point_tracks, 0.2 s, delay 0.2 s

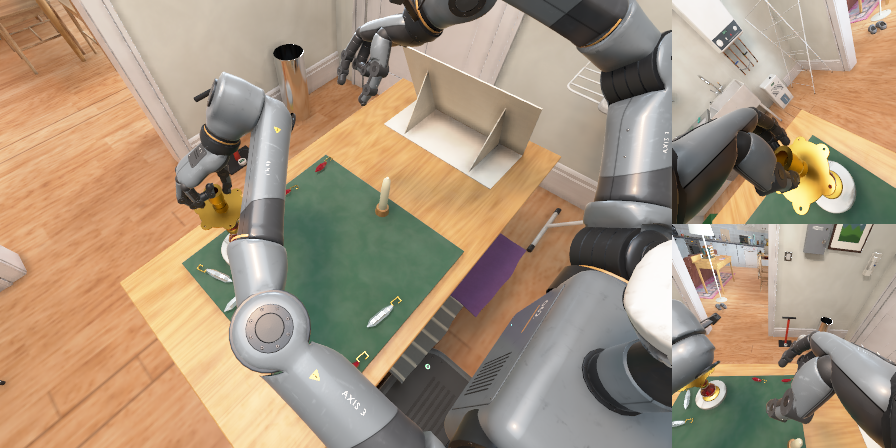R 35 -243 557, -38 69 61, -40 -72 56, 33, tips 17 13 123, 27 80 125, 6 44 75, -13 40 67. L -255 -63 650, 3 53 85, 90 -39 20, 40, tips 17 -19 124, 26 -75 124, 6 -75 125, -13 -40 67. Camera 762, -3 -54 -84
0: (387.8, 10.2, 0.484)
1: (361.5, 92.7, 0.542)
2: (348.3, 78.4, 0.572)
3: (0.017, 0.013, 0.123)
4: (0.027, 0.080, 0.125)
5: (0.006, 0.044, 0.075)
6: (-0.013, 0.040, 0.067)
10: (185.6, 150.3, 0.548)
11: (225.2, 187.2, 0.656)
12: (196.6, 197.8, 0.644)
13: (0.017, -0.019, 0.124)
14: (0.026, -0.075, 0.124)
15: (0.006, -0.075, 0.125)
16: (-0.013, -0.040, 0.067)

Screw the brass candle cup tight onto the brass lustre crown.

0: (387.7, 10.2, 0.483)
1: (361.4, 92.8, 0.542)
2: (348.2, 78.5, 0.572)
3: (0.017, 0.012, 0.123)
4: (0.026, 0.080, 0.125)
5: (0.006, 0.044, 0.074)
6: (-0.013, 0.040, 0.066)
10: (186.4, 150.5, 0.548)
11: (222.0, 187.6, 0.657)
12: (200.5, 198.7, 0.643)
13: (0.017, -0.026, 0.124)
14: (0.026, -0.070, 0.125)
15: (0.006, -0.068, 0.125)
16: (-0.013, -0.040, 0.066)
